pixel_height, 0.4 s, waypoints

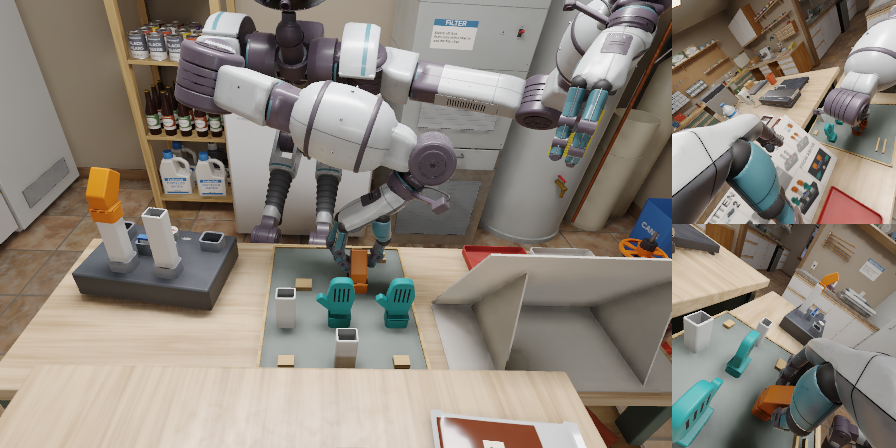R 74 535 611, 1 100 0, -100 1 -3, 31, tips 21 32 154, 34 83 155, 9 83 155. L 404 254 622, 0 100 -1, 52 0 85, 119, tips 22 14 152, 30 -130 154, 6 -130 154. Base. Camera 608, 3 59 81, 100 -5 0

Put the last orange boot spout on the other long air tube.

R357256079500500500483t503526491i498485495m499486494 L568136354 B500500500
